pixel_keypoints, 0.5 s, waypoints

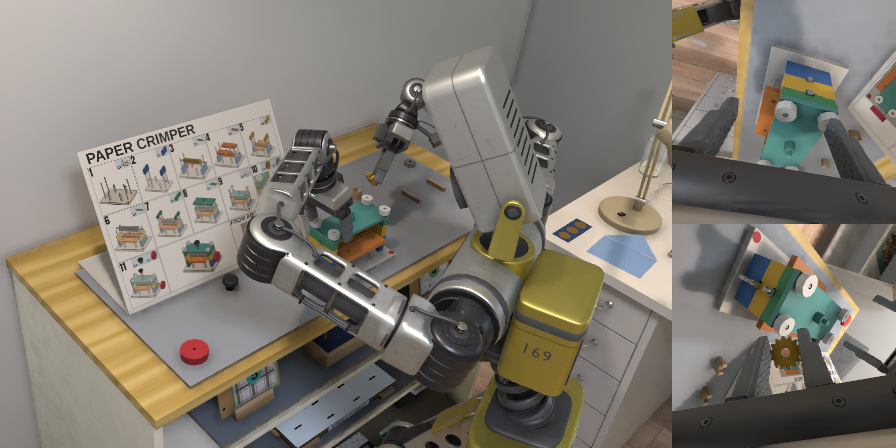R 90 -100 1682, -41 90 -11, 20 -3 -98, 27. L -12 1 1519, 14 67 73, -72 -43 54, 86. Base. Camera 1016, 10 -82 -56

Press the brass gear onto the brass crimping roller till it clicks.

R575382515545448502549449519 L491425538485465538521500539 B500500500
